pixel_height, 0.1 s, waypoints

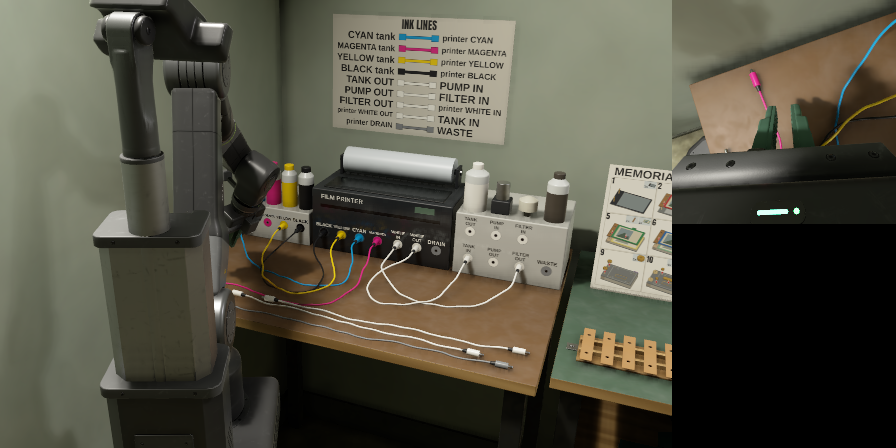R -256 641 1481, -39 87 30, 61 0 79, 15. Camera 737, 0 37 93, 100 0 0

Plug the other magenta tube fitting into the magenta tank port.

R212247086500481500500
